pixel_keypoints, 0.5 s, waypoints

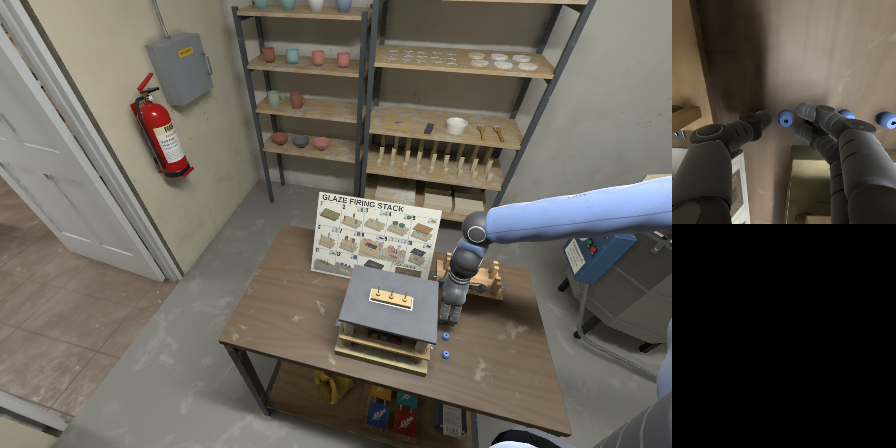R 358 285 983, 2 74 68, -26 66 -71, 30, tips 0 -27 176, 15 26 178, -15 26 178. Base. Camera 905, 0 -73 -68

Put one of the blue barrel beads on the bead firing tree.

R616596501607624490607632512t500520493i500485496m500485496 B500500500
